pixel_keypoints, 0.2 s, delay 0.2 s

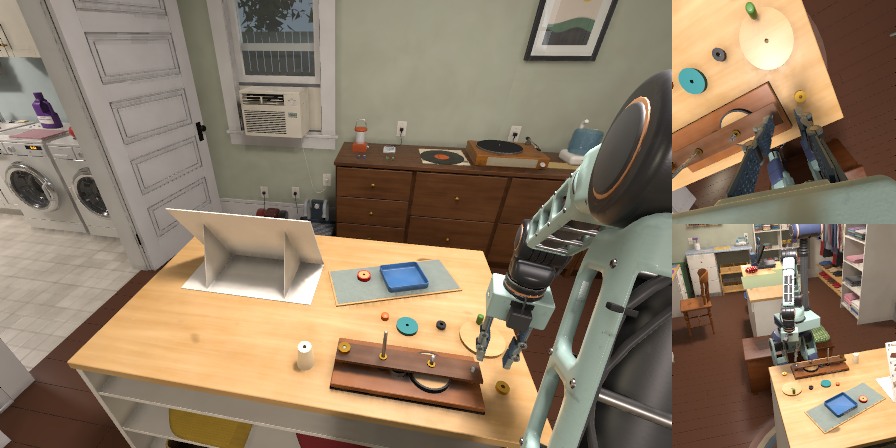R 330 269 645, 0 85 52, 93 19 -32, 38. Base. Camera 684, 0 -85 -52

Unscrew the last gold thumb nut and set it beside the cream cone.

R623597491599648508623676473
